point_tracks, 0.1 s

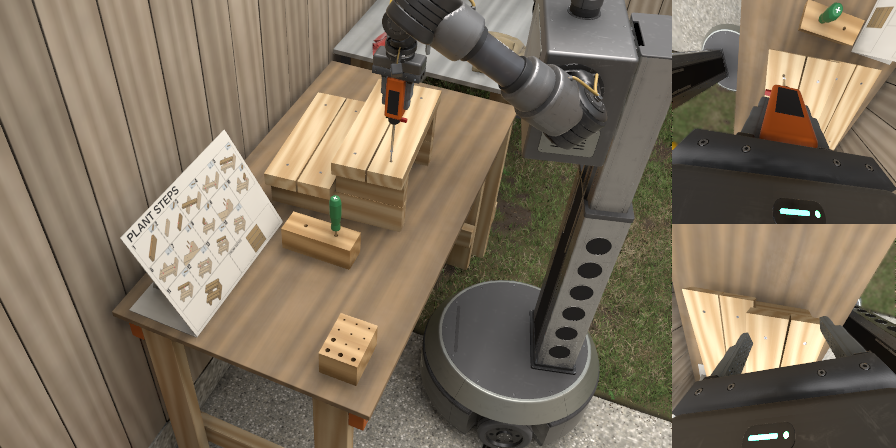R 200 -479 1958, 0 71 70, 100 -4 4, 95. L 139 -284 1642, -1 72 70, -92 -28 27, 42. Base. Camera 1338, 0 -72 -70
0: (411.0, 8.6, 1.874)
1: (387.0, 49.5, 1.956)
2: (428.4, 48.3, 1.960)
10: (399.2, 53.9, 1.558)
11: (382.6, 96.7, 1.650)
12: (407.9, 102.9, 1.634)
base: (0.000, 0.000, 0.000)

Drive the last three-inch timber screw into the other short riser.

0: (409.8, 8.7, 1.874)
1: (386.0, 49.7, 1.956)
2: (427.4, 48.4, 1.961)
10: (397.4, 60.9, 1.568)
11: (385.0, 103.9, 1.659)
12: (403.6, 108.4, 1.646)
